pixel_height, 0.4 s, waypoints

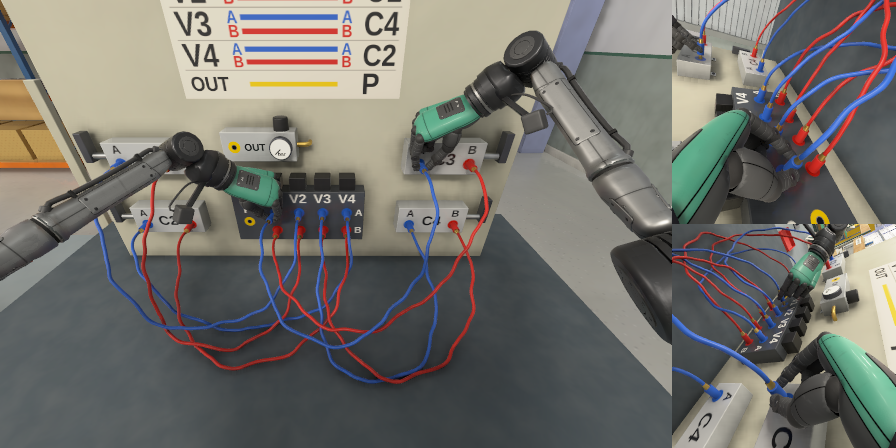R 173 208 535, -2 91 42, -100 0 -4, 2, tips 15 34 124, 16 58 126, 6 45 63, -10 43 55, -22 42 50. L -146 326 537, 2 84 54, -100 0 5, 1, tips 17 -36 125, 22 -58 127, 7 -45 63, -10 -43 55, -22 -42 50. Base. Head 0 28. Camera 497, 0 54 84, 100 0 0

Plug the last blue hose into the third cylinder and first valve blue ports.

R422164289500500500498t502518494i503482493m500500500r500500500l500500500 L270215171500499500499t504481493i497523490m500500500r500500500l500500500
